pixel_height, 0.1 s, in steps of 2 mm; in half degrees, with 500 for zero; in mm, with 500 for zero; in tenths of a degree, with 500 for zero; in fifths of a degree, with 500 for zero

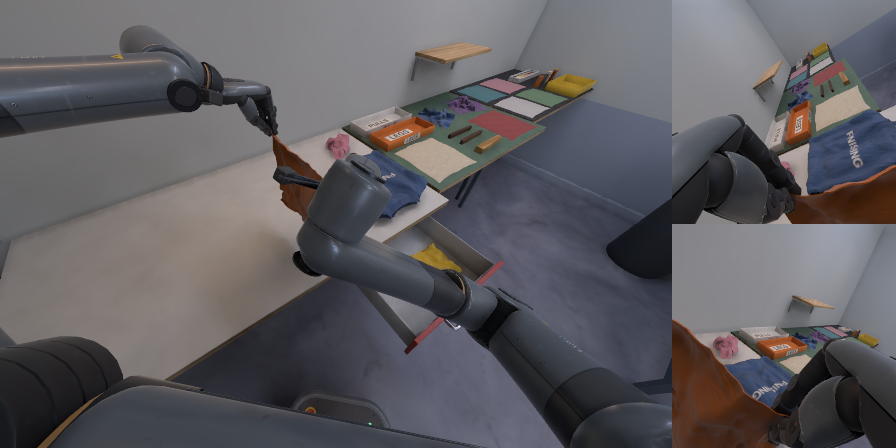R 16 309 360, -17 90 41, 46 -29 84, 0, tips 15 38 125, 24 51 125, 6 52 126, -13 48 121. L -152 252 511, 21 96 19, -55 28 -79, 0, tips 14 -45 123, 24 -51 125, 6 -52 125, -13 -48 121. Base. Head 9 49. Camera 1438, 0 75 66, 100 0 0

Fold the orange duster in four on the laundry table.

R343191566496499492500t508542477i498475487m500486492r500500500 L270137583496515497500t509464480i498524488m500512493r500499500 B500500500
